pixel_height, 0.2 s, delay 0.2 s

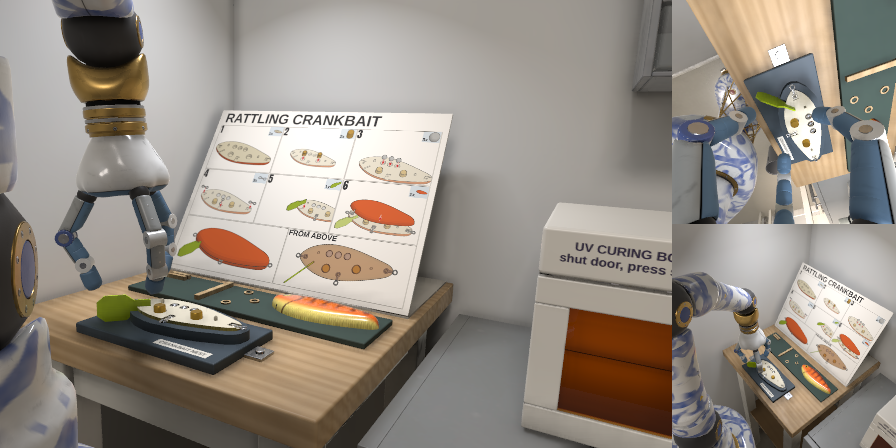R -214 157 527, 9 100 1, 97 -9 22, 72, tips 0 -44 147, 38 22 147, -38 22 147. Camera 229, 1 18 98, 100 -4 0

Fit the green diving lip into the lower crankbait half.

R195285072490515511499t500501500i500500500m500500500
